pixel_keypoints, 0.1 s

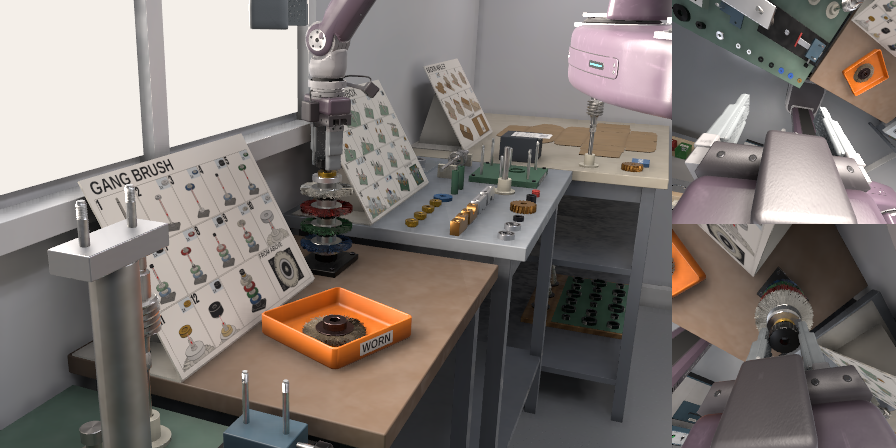R -18 -119 1388, -2 96 29, -52 -26 82, 40. L -45 -173 601, -1 96 29, 11 -29 95, 94. Base. Camera 497, 1 -96 -29

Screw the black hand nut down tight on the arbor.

R491310500492409500490401500 L444071500 B500500500
